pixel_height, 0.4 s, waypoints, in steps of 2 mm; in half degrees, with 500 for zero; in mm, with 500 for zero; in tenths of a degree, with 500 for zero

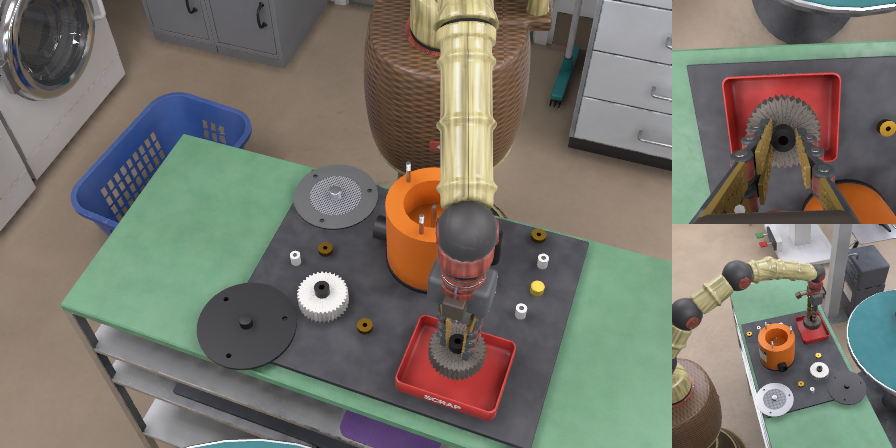R 114 1145 681, 0 100 0, -92 0 38, 25. Base. Camera 2124, -5 78 63, 100 7 0

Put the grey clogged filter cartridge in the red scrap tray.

R456340486500500500489
